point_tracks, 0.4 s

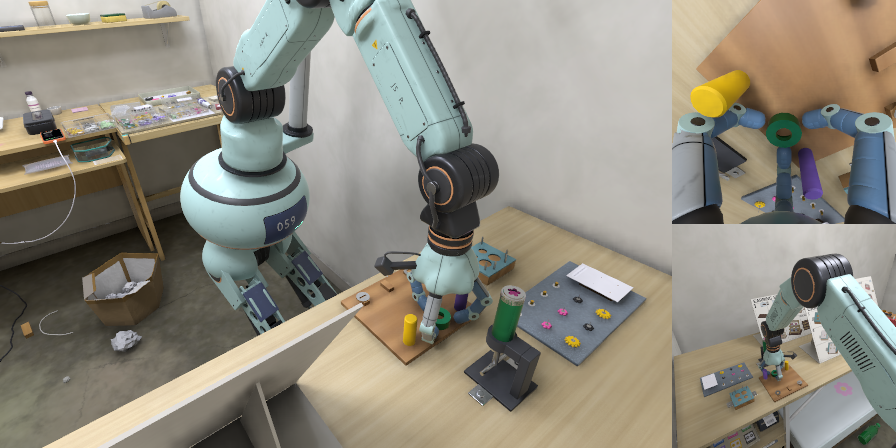R 164 155 625, 4 85 53, 51 -47 72, 45, tips 0 -31 132, 26 15 133, -26 15 133. Base. Camera 478, -4 -85 -53
0: (445.8, 260.1, 0.562)
1: (431.1, 334.3, 0.601)
2: (444.1, 307.6, 0.648)
3: (0.000, -0.031, 0.132)
4: (0.026, 0.015, 0.133)
5: (-0.026, 0.015, 0.133)
base: (0.000, 0.000, 0.000)

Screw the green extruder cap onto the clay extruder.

0: (445.3, 259.9, 0.562)
1: (431.8, 332.3, 0.604)
2: (443.0, 309.2, 0.645)
3: (0.000, -0.028, 0.132)
4: (0.022, 0.012, 0.133)
5: (-0.022, 0.012, 0.133)
